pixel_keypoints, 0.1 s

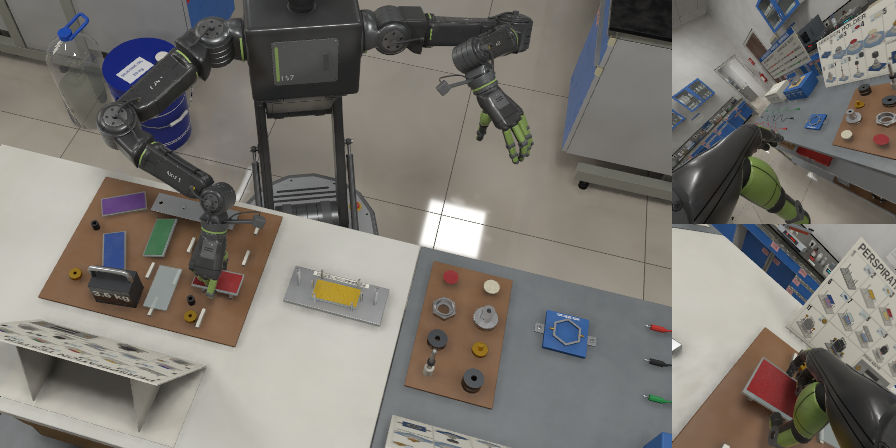R -281 139 1671, -2 56 83, -25 80 -55, 34, tips 15 12 114, 16 80 113, 6 44 64, -10 41 57, -22 41 52. L 378 -179 1623, 14 71 69, -59 -50 63, 96, tips 15 12 123, 21 -106 124, 4 -106 125, -13 -107 122, -28 -104 102. Base. Camera 1510, 2 -56 -83

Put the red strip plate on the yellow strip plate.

R376546499386575496380595501t501513498i501488497m500501498r500501498l500500500 L661321500 B500500500
